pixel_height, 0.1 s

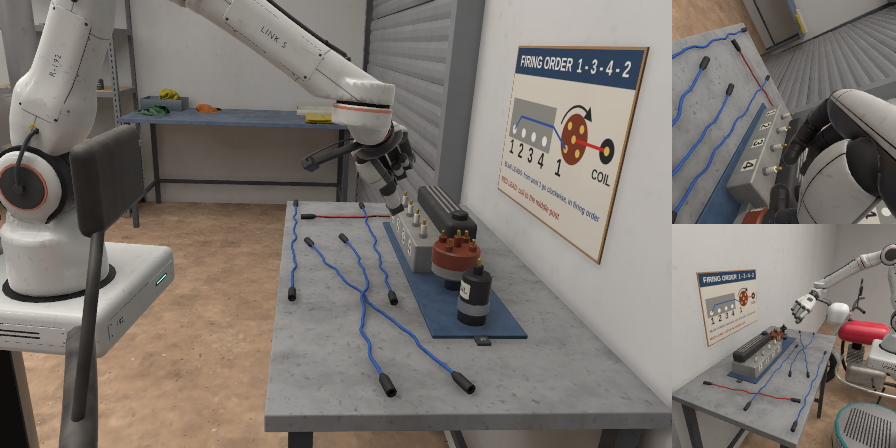R 121 285 951, 45 86 23, -15 -19 97, 13, tips 24 41 154, 25 89 155, 9 62 104, -14 57 93, -30 56 83. Base. Camera 474, 1 33 94, 100 -4 0

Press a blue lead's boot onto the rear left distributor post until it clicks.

R388216164486469505501t500500501i499502501m500500502r500500501l500499501 B500500500
